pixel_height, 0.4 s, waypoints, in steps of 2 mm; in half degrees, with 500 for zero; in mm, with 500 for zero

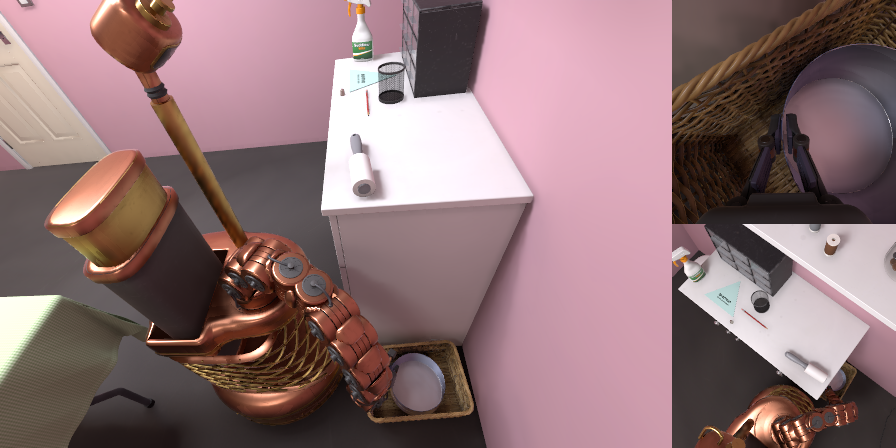R 64 1257 386, 38 78 50, 84 -7 -54, 6. Camera 1323, -9 73 68, 99 13 0

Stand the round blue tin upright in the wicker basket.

R393367033500500500520
